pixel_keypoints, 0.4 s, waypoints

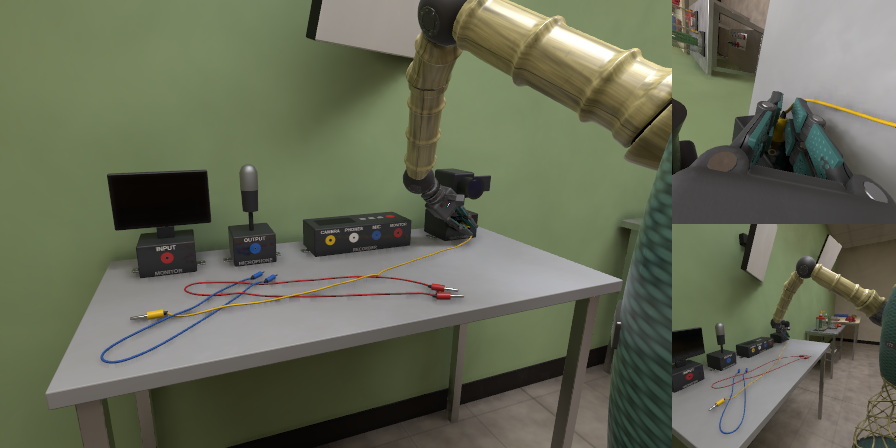R 394 6 1206, 71 58 40, -62 78 -3, 16. Base. Camera 372, 0 -97 -26

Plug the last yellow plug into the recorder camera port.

R603462491632491492623508491 B500500500
